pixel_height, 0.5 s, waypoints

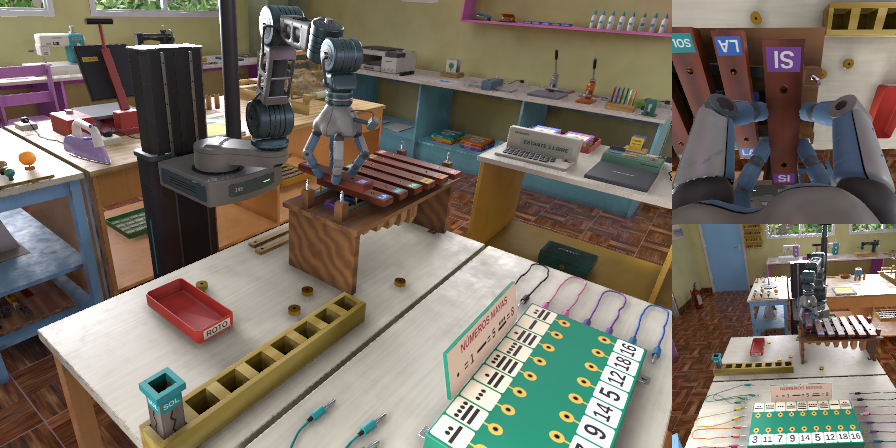R 15 370 1044, -1 100 0, -100 -1 -8, 52, tips 0 -36 156, 35 0 157, 0 36 156, -36 0 156. Base. Camera 642, 2 44 90, 100 -5 0

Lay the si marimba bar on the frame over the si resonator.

R339178254500501499485t500528488i458502477m498460478r540502478 B501500500
